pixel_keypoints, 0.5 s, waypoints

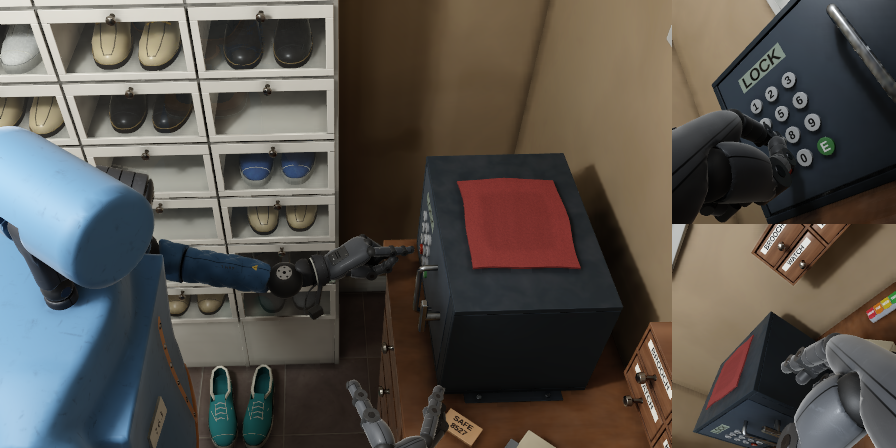R 82 233 972, -4 -67 74, 96 17 20, 96, tips 17 -13 122, 29 106 124, 6 107 125, -18 107 121. L 112 90 1462, 81 26 53, -50 78 39, 0, tips 35 -77 95, 29 -107 123, 6 -40 65, -13 -38 60. Camera 1963, 0 -69 -72

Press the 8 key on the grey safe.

R568866500 L511545495555571495560560494t501500500i501496497m500500500r500500500
